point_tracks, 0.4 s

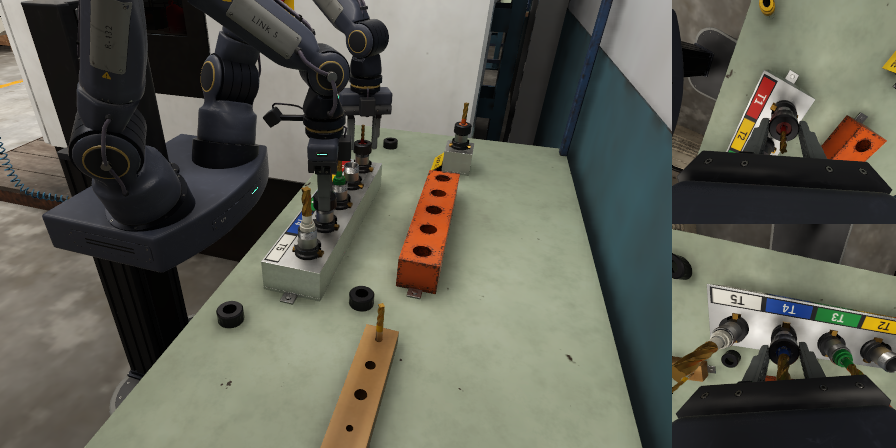R -19 -49 825, 0 85 53, 5 -53 85, 41. L 61 -183 1038, -1 85 53, 99 -5 10, 41. Base. Camera 1369, 1 -85 -53
0: (323.5, 132.4, 0.761)
1: (323.1, 204.2, 0.799)
2: (325.5, 187.9, 0.851)
10: (364.2, 89.3, 0.974)
11: (375.1, 141.9, 1.040)
12: (348.4, 142.8, 1.035)
base: (0.000, 0.000, 0.000)

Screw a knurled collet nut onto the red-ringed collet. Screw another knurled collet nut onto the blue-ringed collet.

0: (323.7, 133.0, 0.763)
1: (311.7, 200.0, 0.814)
2: (336.5, 193.1, 0.837)
10: (364.4, 90.2, 0.974)
11: (369.9, 146.6, 1.021)
12: (354.5, 139.7, 1.055)
